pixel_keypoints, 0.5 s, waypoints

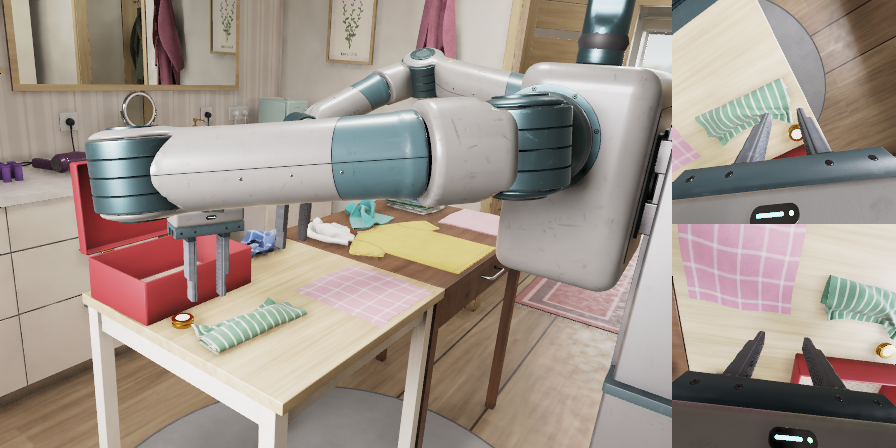R -105 36 1242, -11 94 32, -59 20 -78, 66. L -243 126 988, -6 96 29, -83 11 -55, 45. Base. Camera 534, 7 -95 -30

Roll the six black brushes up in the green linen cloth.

R463433549469495553443507549 L382511507362600520401599499 B500500500
